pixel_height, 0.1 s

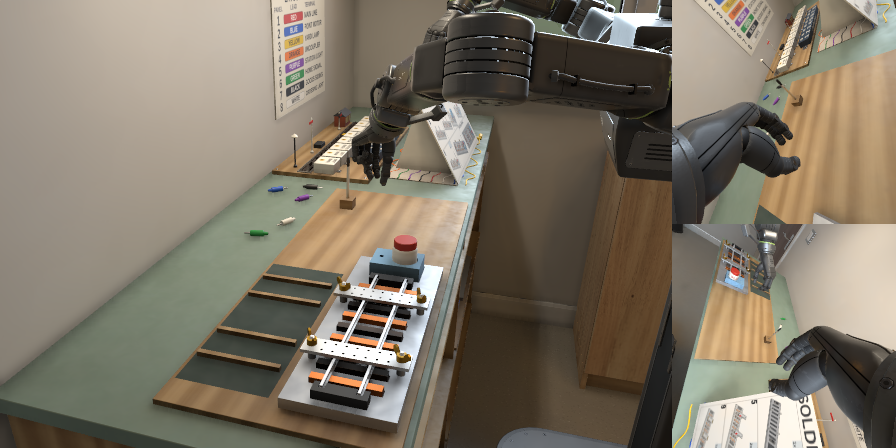R 254 210 1394, 0 100 0, -79 0 -62, 21, tips 12 22 104, 18 56 105, 3 56 105, -11 57 102, -23 58 91. L 79 361 1031, 1 100 -1, 42 -1 -91, 24, tips 13 -20 104, 20 -56 105, 6 -57 105, -8 -34 55, -18 -33 50. Base. Camera 514, 0 41 91, 100 0 0

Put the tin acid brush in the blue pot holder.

R444062304500500500501t500499500i500499500m500500500r500500500l500500500 L366160161501498500497t500499500i500501500m500501500r500500500l500500500 B500500500
